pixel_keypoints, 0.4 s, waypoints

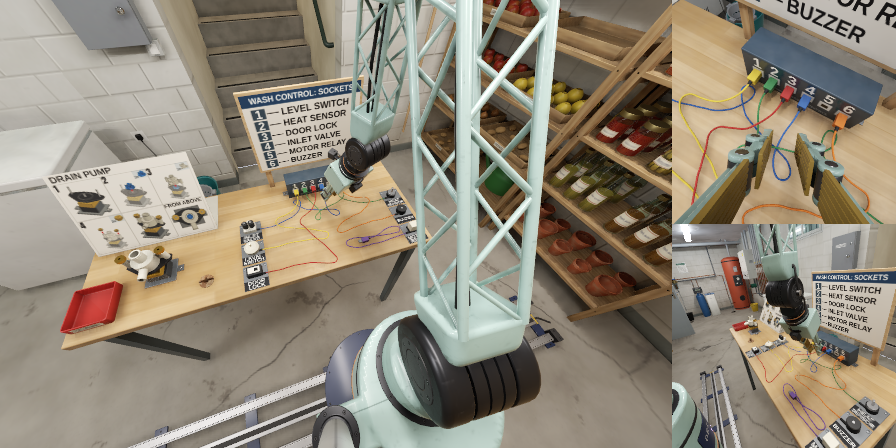R -23 -120 879, -30 20 93, 77 -52 36, 34. Camera 745, 0 -59 -81

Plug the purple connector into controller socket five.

R528447472508477455514462467
